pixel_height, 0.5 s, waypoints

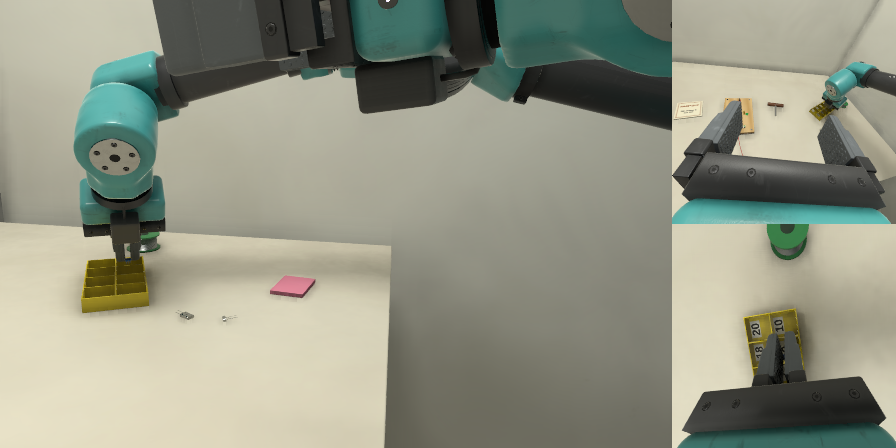R -273 222 710, -19 83 52, 93 -1 36, 7. L -44 -23 295, -91 17 37, 37 -4 93, 94. Camera 274, 1 25 97, 100 -3 0

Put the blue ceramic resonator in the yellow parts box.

R126247047500500500493 L250030296
